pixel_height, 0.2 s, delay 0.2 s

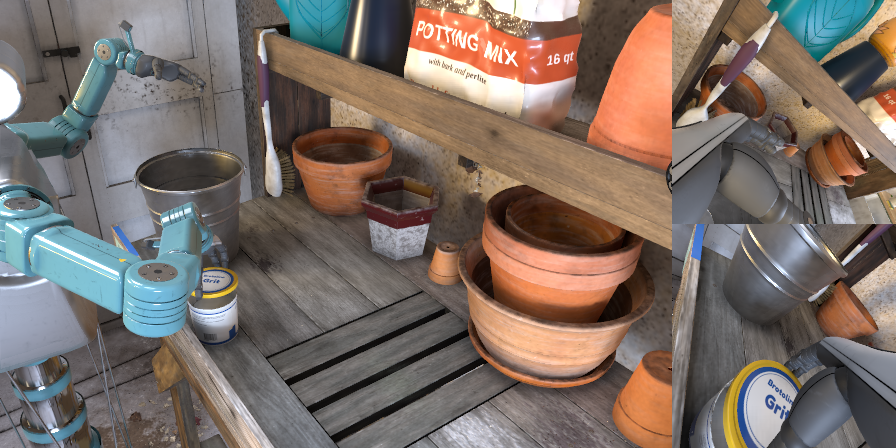R -282 769 1121, 5 100 -2, 18 1 98, 96, tips 15 -22 117, 21 105 124, 4 106 125. L -392 438 1507, 56 14 -81, -74 -36 -57, 96, tips 15 12 123, 21 -106 124, 4 -106 125. Camera 915, 0 49 87, 100 1 0

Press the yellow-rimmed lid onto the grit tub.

R211288117499500500500t500502501i500495502m500500500 L179080478
